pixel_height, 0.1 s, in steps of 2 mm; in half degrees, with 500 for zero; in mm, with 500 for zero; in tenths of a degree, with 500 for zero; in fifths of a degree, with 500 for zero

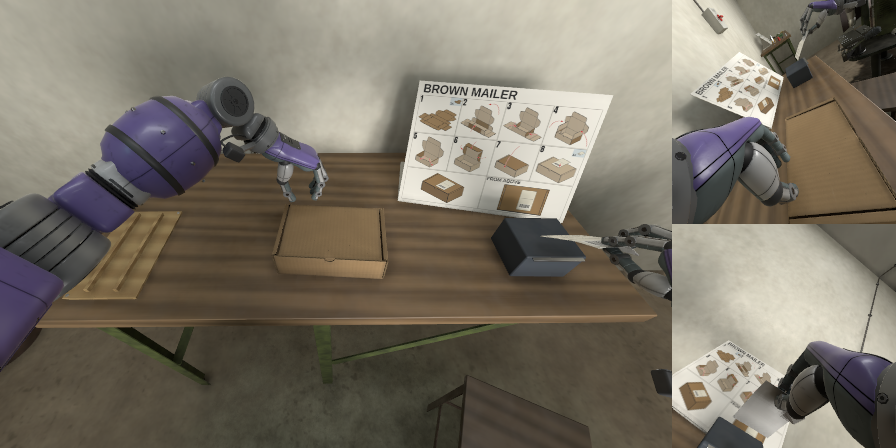R 438 328 250, 0 50 86, 0 -86 50, 0, tips 15 40 123, 21 51 125, 4 52 125, -12 47 121. L -70 374 420, -1 100 -1, -97 -2 -26, 31, tips 15 -23 124, 21 -70 126, 4 -70 125, -13 -71 122. Base. Head 0 48. Camera 1306, 0 74 67, 100 0 0

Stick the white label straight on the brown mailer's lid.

R599241489500500500500t501509496i499492497m500497498r500500500 L302194466500500500499i500500500m500500500r500500500 B500500500 E500499
